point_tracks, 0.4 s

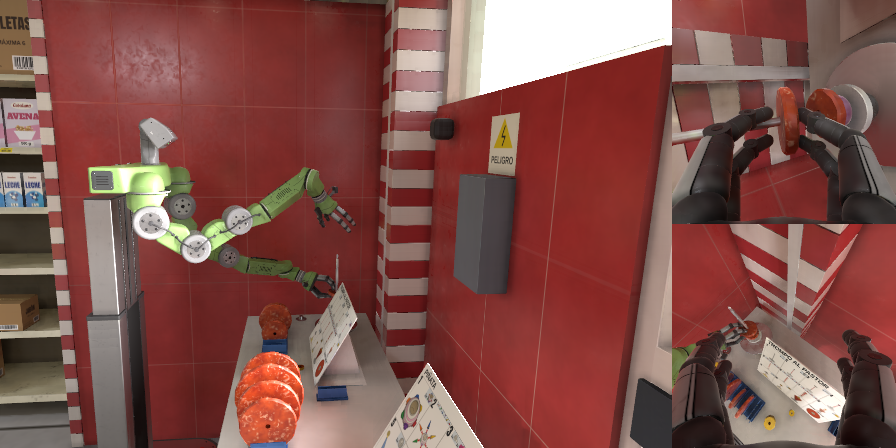R 7 1 1787, 44 68 59, 71 13 -69, 126, tips 18 -74 147, 18 74 147, -18 74 147, -18 -74 147. L -23 325 2113, 91 41 -7, -39 89 22, 24, tips 18 20 147, 18 -20 147, -18 -20 147, -18 22 147. Base. Camera 864, 1 -98 -17
0: (323.3, 202.7, 1.717)
1: (324.3, 220.9, 1.837)
2: (349.6, 225.7, 1.737)
3: (0.018, -0.074, 0.147)
4: (0.018, 0.074, 0.147)
5: (-0.018, 0.074, 0.147)
6: (-0.018, -0.074, 0.147)
10: (308.0, 279.2, 2.122)
11: (328.5, 293.5, 2.118)
12: (332.0, 285.7, 2.109)
13: (0.018, 0.020, 0.147)
14: (0.018, -0.020, 0.147)
15: (-0.018, -0.020, 0.147)
16: (-0.018, 0.022, 0.147)
base: (0.000, 0.000, 0.000)

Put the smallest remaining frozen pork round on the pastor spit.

0: (323.4, 202.8, 1.717)
1: (324.3, 221.1, 1.838)
2: (349.6, 225.9, 1.737)
10: (308.0, 285.2, 2.128)
11: (327.7, 300.4, 2.125)
12: (331.6, 292.6, 2.115)
13: (0.018, 0.021, 0.146)
14: (0.018, -0.021, 0.147)
15: (-0.018, -0.020, 0.146)
16: (-0.018, 0.021, 0.147)
